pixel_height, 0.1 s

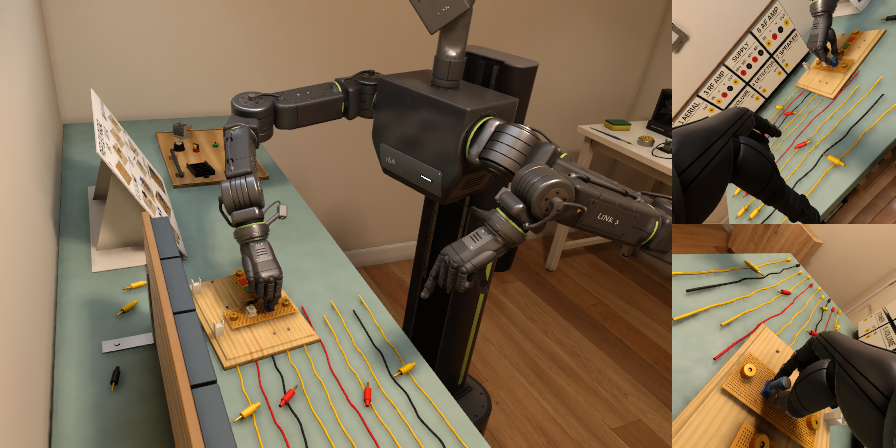R -78 635 841, 1 100 0, 48 0 -88, 1, tips 12 30 104, 15 49 105, 6 38 53, -8 35 48, -18 34 44. L 224 498 713, 0 100 0, 97 0 23, 60, tips 13 11 103, 13 -88 104, 5 -36 62, -9 -33 56, -18 -33 51. Base. Camera 679, 4 48 88, 100 -8 0

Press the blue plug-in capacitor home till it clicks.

R268298046500500500499t501507498i500492497m500500500r500500500l500501499 L453290181500500500501t501499500i500499500m500500501r500500500l500500500 B500500500
